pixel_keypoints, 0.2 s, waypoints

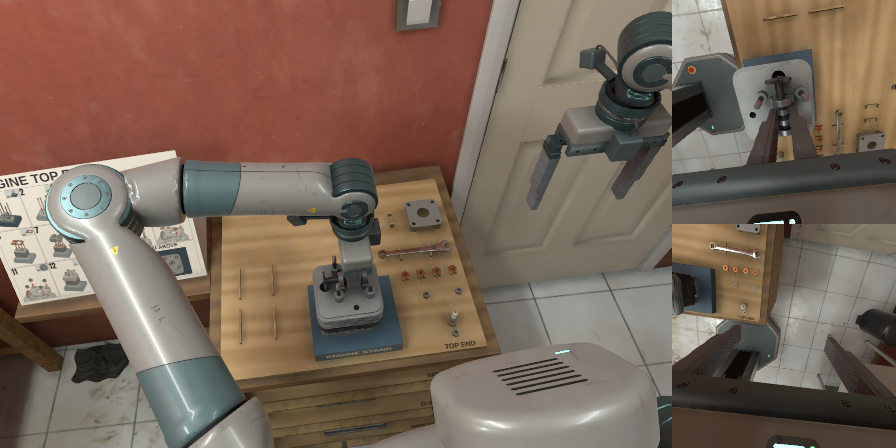R 377 -47 798, 4 59 81, 99 -12 4, 128. L 31 97 937, 4 57 82, -12 -81 57, 17. Base. Camera 1017, -4 -59 -81

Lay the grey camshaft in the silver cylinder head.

R767372500 L515526503514568500517588505 B500500500
